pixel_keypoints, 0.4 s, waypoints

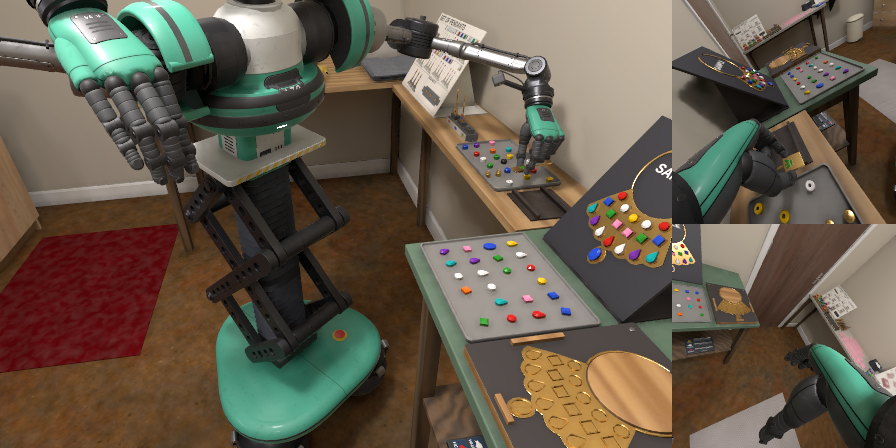R -189 -79 461, 4 83 55, 73 35 -59, 96, tips 15 -12 123, 21 106 124, 4 106 125, -13 107 122, -28 104 102. L 439 -135 1023, -15 87 48, -13 -50 86, 10, tips 15 -29 125, 16 -63 126, 7 -44 65, -10 -41 58, -21 -41 52. Base. Camera 1334, -4 -84 -55

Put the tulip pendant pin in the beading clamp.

R285204500 L684324529676396527679400536t501489498i501511497m500499500r499499499l500500500 B500500500
